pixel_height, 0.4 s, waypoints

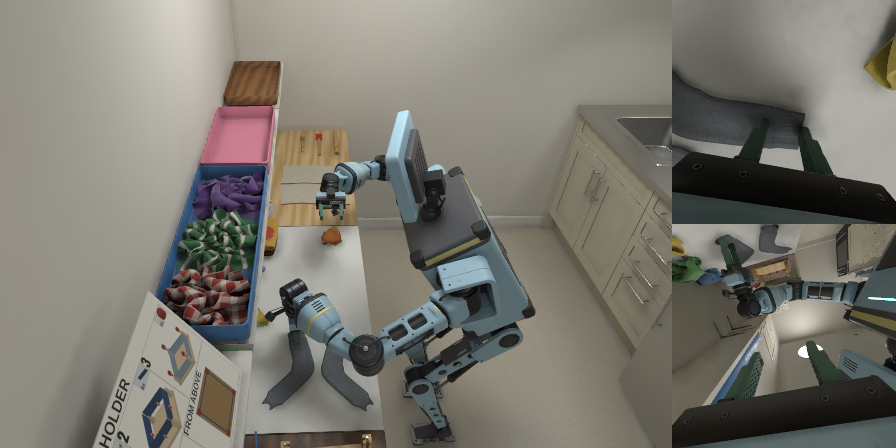R 2 1077 1405, 4 -1 -100, 100 0 4, 60. L -112 1333 1072, 0 100 0, -18 0 98, 42. Base. Camera 1348, 1 62 78, 100 -2 0

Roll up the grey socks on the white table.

R330215272500500500499 L295335011500500500494 B500499500
